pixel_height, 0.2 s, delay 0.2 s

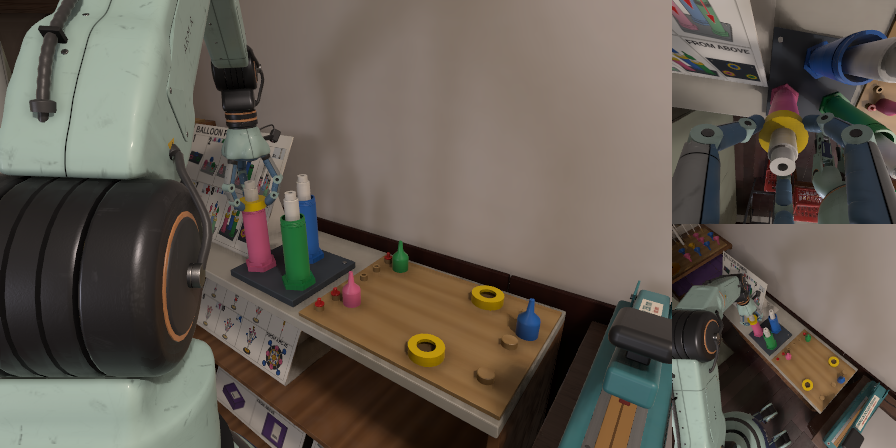R -188 277 793, -1 100 0, 46 0 -89, 49, tips 0 -33 146, 28 16 145, -29 16 146. Base. Camera 448, -2 40 92, 100 5 0

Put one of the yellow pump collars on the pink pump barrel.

R251199170500514500507t500496500i504502500m497502500 B500500500
